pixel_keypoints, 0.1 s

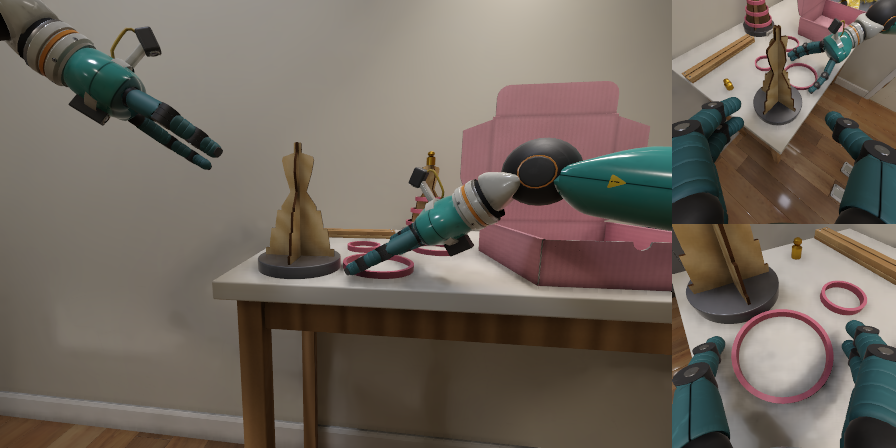R 72 48 448, -64 45 63, 62 -18 76, 126, tips 0 -74 145, 12 72 147, -12 72 147. L -172 -96 366, 73 51 45, 46 13 -88, 89, tips 0 54 145, 12 -53 147, -12 -52 147. Base. Head 8 8. Camera 134, 0 -99 -14

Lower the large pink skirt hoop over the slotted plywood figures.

R609497504t500500501i500500500m500500500 L271291500373383494369396505t500500500i500500500m500500500 B500500500 E500500
